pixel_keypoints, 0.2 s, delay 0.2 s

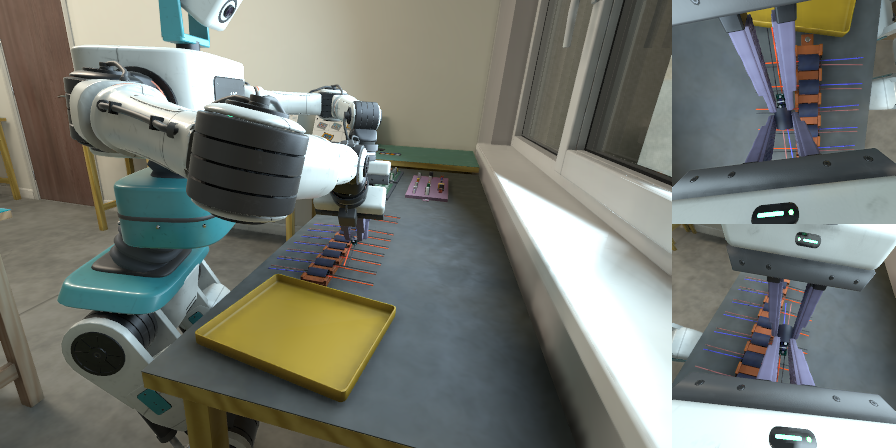R 40 22 807, 10 46 88, 98 9 -15, 16. L 47 19 846, -5 97 24, -98 -9 16, 30. Base. Camera 378, 3 -94 -34

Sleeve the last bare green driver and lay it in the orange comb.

R512481475 L522434500509509499529513501 B500500500
